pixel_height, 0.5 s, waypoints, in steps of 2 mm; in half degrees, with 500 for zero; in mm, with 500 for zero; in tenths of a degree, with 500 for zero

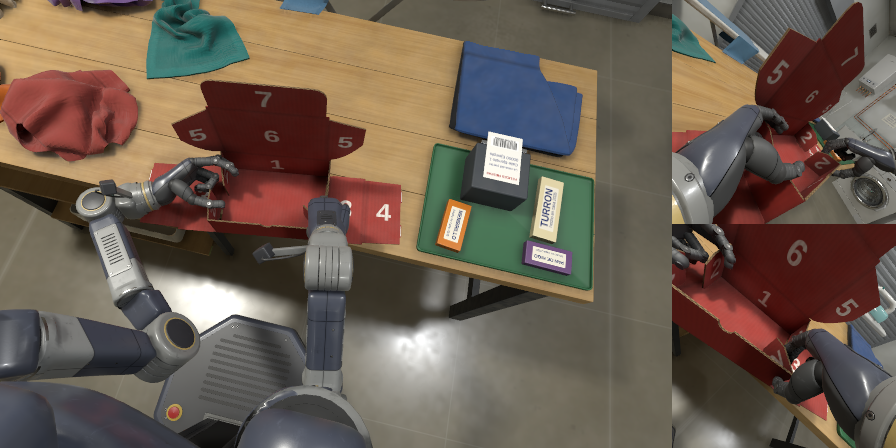R 2 775 256, 1 100 7, 0 -7 100, 27, tips 15 29 122, 23 72 125, 6 71 123, -10 40 64, -21 39 57. L -189 753 330, 95 15 -26, -28 7 -96, 58, tips 23 -13 124, 24 -85 125, 11 -85 125, -10 -41 65, -21 -40 58. Base. Camera 1610, 4 95 32, 100 -5 0

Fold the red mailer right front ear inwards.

R311227418500504501473t503522495i500484497m499486498r500500494l500500497 L224189424496500500503t492504500i500501500m495500500r500500500l500500500 B500500500
